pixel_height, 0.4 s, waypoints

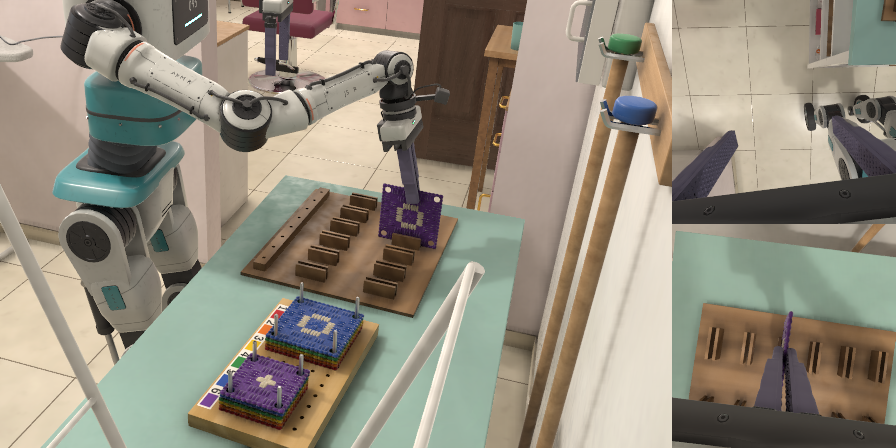R 191 651 1326, 24 97 -9, -33 0 -94, 5. L -118 554 1850, 0 100 0, -17 0 -99, 128. Base. Camera 775, 3 48 88, 100 -6 0

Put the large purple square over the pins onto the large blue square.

R412176169500499500495 L276062222 B500500500
